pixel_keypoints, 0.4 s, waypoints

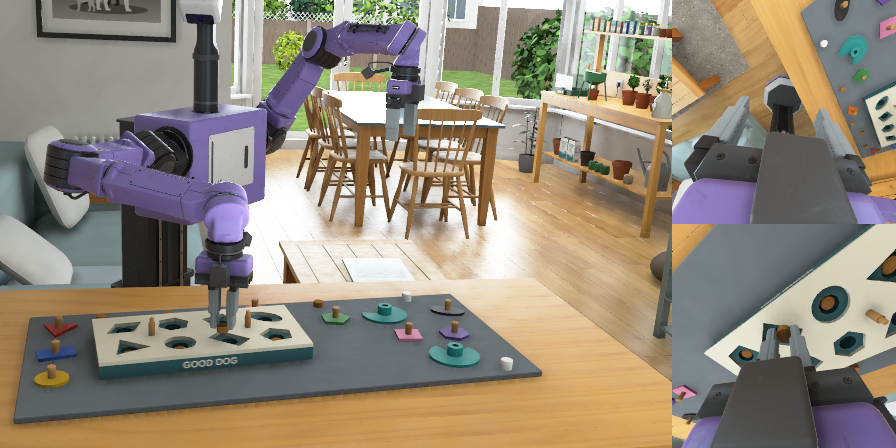R -204 174 1489, -6 97 25, -99 -8 8, 19. L 150 -211 1910, -5 96 26, -45 21 -87, 94. Base. Camera 658, 5 -96 -26

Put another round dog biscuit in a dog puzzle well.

R396554516403649514385645518 L567285500554367500572359500 B500500500
